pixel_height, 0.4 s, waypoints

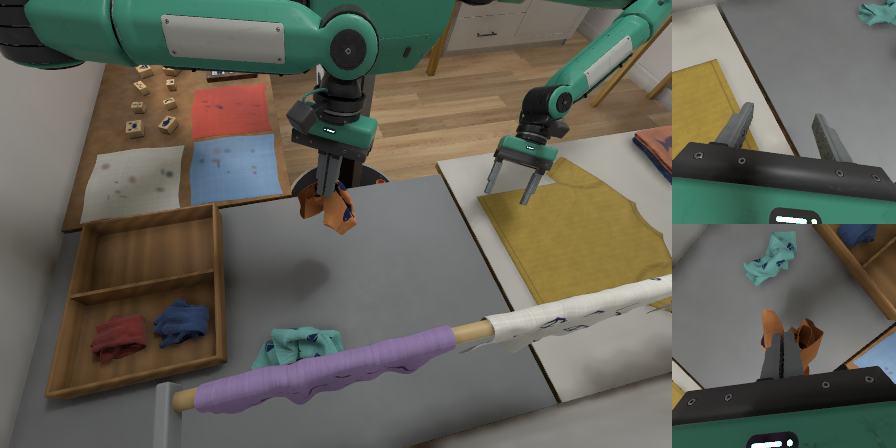R -5 401 317, -11 95 -30, -94 -1 34, 2. L 411 570 439, -29 67 -68, -92 0 38, 71. Base. Camera 719, 2 85 52, 100 -3 0

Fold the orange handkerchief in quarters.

R347170359494517502498 L498194144487528508500
